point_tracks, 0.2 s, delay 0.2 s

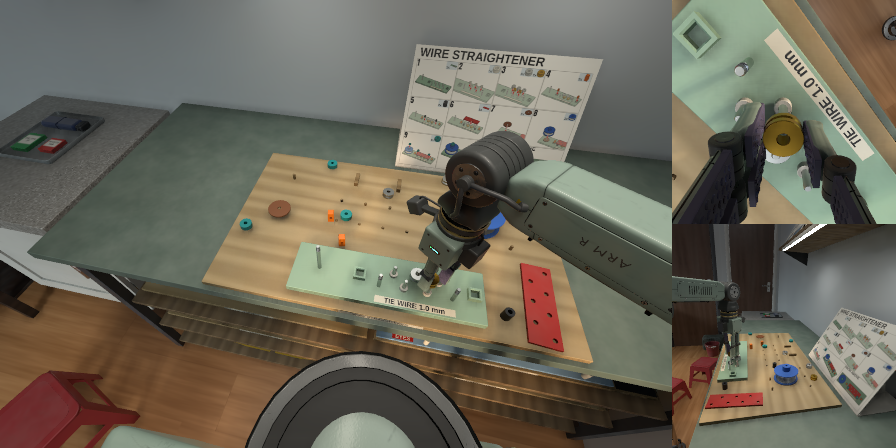R 171 93 529, 0 63 78, -79 48 -39, 26. Base. Camera 1315, 0 -63 -77
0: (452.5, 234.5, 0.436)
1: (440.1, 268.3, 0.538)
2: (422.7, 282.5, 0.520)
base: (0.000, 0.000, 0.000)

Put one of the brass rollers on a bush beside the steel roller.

0: (453.8, 238.0, 0.438)
1: (440.5, 271.6, 0.539)
2: (424.5, 284.6, 0.523)
